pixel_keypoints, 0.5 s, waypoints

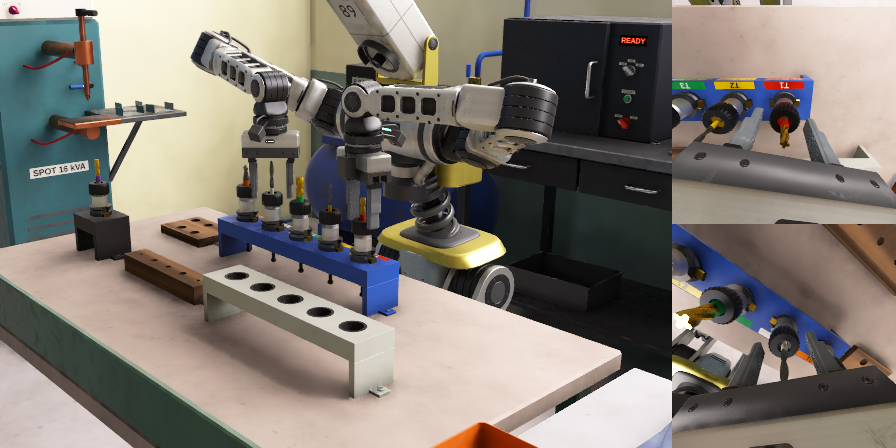R -128 -65 1652, 0 96 28, -100 0 2, 58. L 48 -12 1464, 0 96 28, 48 24 -84, 57. Base. Camera 561, 0 -96 -28

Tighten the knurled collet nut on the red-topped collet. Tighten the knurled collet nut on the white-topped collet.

R434364500455451503416452498 L526395500547497515505491487 B500500500
